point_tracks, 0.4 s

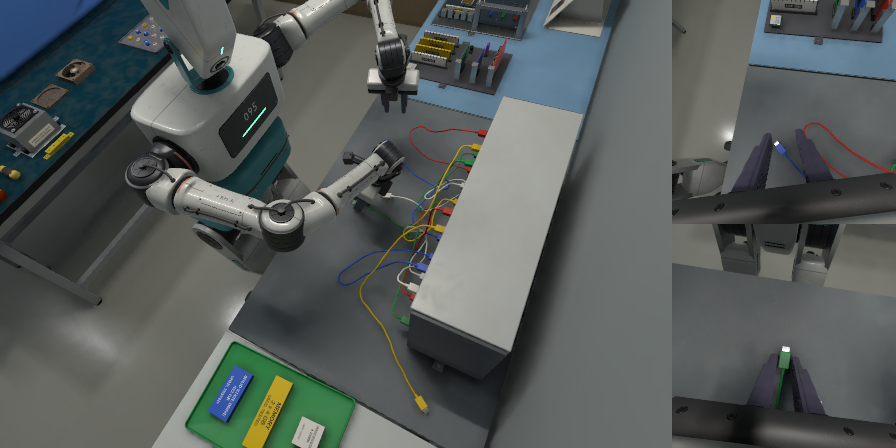R 72 -60 1146, -19 36 91, 46 -79 41, 22. L 175 -343 1159, 19 19 96, 97 11 -21, 38. Base. Camera 968, -13 -51 -85
0: (370.7, 183.6, 1.036)
1: (356.4, 207.8, 1.138)
2: (362.7, 196.8, 1.155)
10: (392.6, 85.1, 1.044)
11: (404.4, 107.1, 1.153)
12: (384.6, 106.2, 1.165)
base: (0.000, 0.000, 0.000)

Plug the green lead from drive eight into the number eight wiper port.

0: (370.6, 181.6, 1.025)
1: (358.0, 202.8, 1.131)
2: (361.3, 197.6, 1.139)
